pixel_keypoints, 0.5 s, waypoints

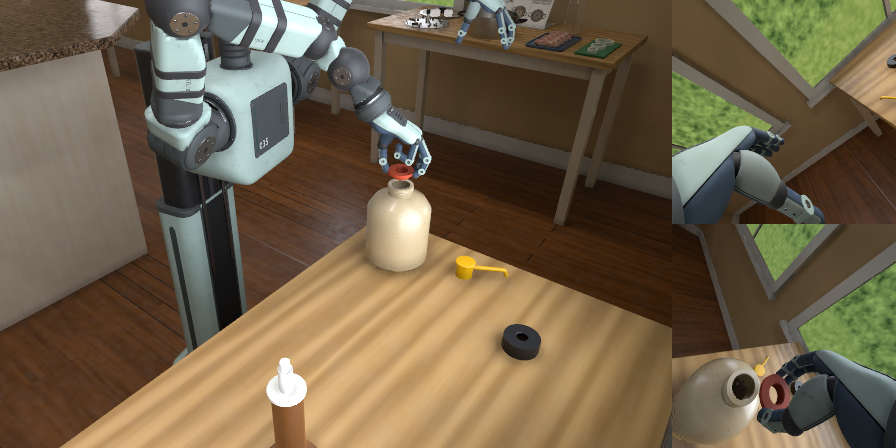R 117 -100 959, 0 85 53, 98 12 -18, 41, tips 13 12 104, 20 66 105, 5 66 105, -8 36 48. L 306 -381 1111, 0 84 54, -90 -23 36, 81, tips 13 10 103, 18 -89 104, 3 -89 105, -11 -90 102. Base. Camera 641, 0 -84 -54

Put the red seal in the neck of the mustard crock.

R568322513551415511576418514t500507499i499497499m500497499r500500500 L653139499621223499669231499 B500500500
